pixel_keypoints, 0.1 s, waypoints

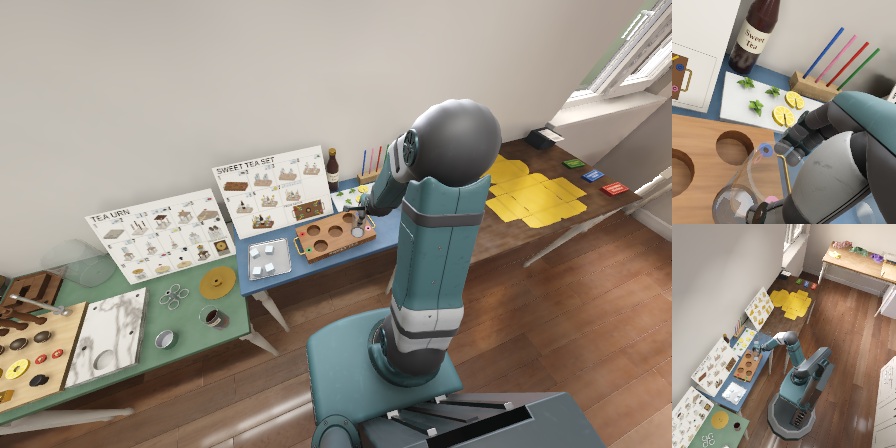R 91 -30 851, -16 58 80, 15 -79 60, 51, tips 15 12 124, 21 78 125, 4 77 125. Base. Head -13 53. Camera 798, 0 -61 -80

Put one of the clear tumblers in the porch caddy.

R532457510522497514524481503t501517498i500490498m500494499 E500499
